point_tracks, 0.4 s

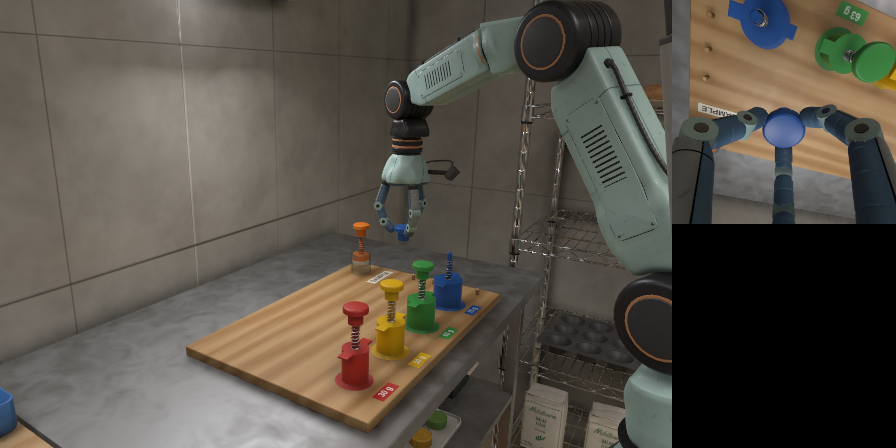R 138 6 1072, -1 97 26, -72 17 -67, 34, tips 0 -25 146, 22 12 146, -21 12 146. Base. Camera 477, 0 -97 -26
0: (405.3, 167.0, 1.041)
1: (411.0, 223.5, 1.090)
2: (394.3, 228.2, 1.054)
3: (0.000, -0.025, 0.146)
4: (0.022, 0.012, 0.146)
5: (-0.021, 0.012, 0.146)
base: (0.000, 0.000, 0.000)

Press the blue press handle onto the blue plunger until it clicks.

0: (448.3, 171.1, 1.043)
1: (450.7, 227.9, 1.087)
2: (439.5, 231.5, 1.060)
3: (0.000, -0.010, 0.140)
4: (0.002, 0.001, 0.136)
5: (-0.002, 0.002, 0.137)
